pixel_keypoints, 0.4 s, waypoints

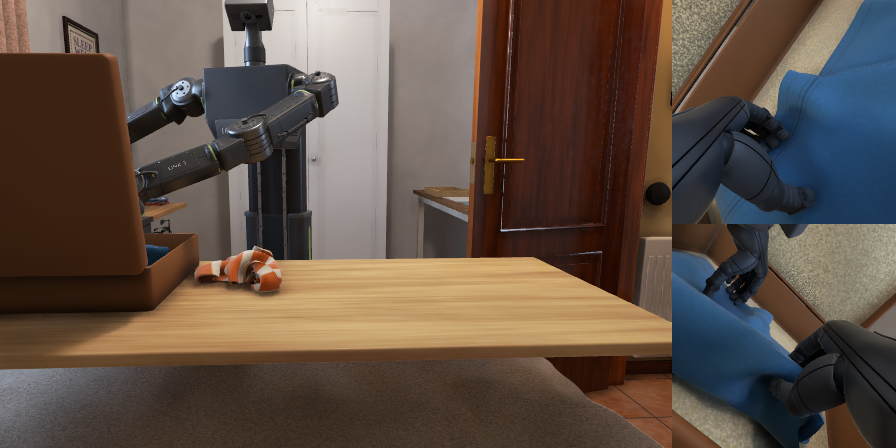R -615 65 1084, 5 98 -19, 13 -19 -97, 2, tips 15 39 100, 14 55 105, 3 52 105, -11 49 103, -24 49 92. L -486 114 973, 3 97 23, 27 -23 94, 51, tips 13 -8 105, 17 -72 105, 4 -72 105, -10 -71 102, -23 -72 92. Base. Camera 1090, 0 -99 -15

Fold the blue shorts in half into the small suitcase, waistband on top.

R243472495240546488237545494t503525484i503477491m500490496r500499500l500501500 L262500485282576487254594479t500500500i500499500m500498500l500501500 B500500500
